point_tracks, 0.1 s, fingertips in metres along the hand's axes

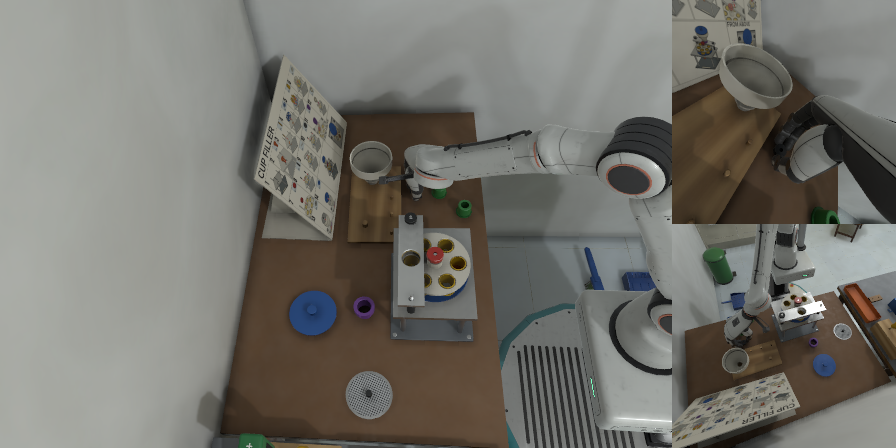R 216 -94 1411, 9 54 83, -1 -84 55, 20, tips 22 47 176, 33 88 178, 9 87 178, -14 61 80, -31 59 72. Base. Camera 1173, -10 -54 -84
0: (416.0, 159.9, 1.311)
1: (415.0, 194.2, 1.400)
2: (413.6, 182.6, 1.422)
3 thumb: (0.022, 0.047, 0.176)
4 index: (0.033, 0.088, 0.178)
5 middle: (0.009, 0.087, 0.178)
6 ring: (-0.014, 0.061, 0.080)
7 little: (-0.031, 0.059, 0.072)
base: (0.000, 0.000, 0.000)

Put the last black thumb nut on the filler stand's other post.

0: (416.2, 156.9, 1.301)
1: (414.9, 189.4, 1.394)
2: (414.0, 182.1, 1.408)
3 thumb: (0.023, 0.056, 0.173)
4 index: (0.032, 0.084, 0.176)
5 middle: (0.009, 0.083, 0.176)
6 ring: (-0.014, 0.062, 0.079)
7 little: (-0.030, 0.059, 0.073)
